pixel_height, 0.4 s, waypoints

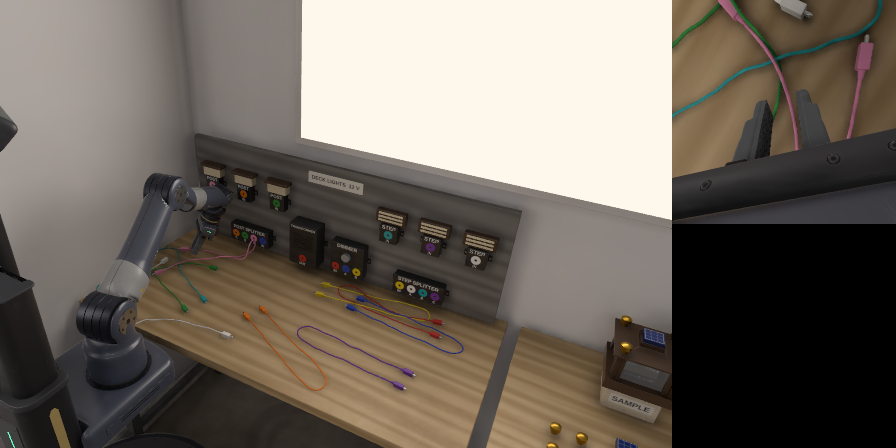R -463 978 1525, -44 88 -15, -33 0 94, 25. Base. Camera 1037, 2 49 87, 100 -4 0

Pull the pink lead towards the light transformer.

R203245059501517500500 B500500500
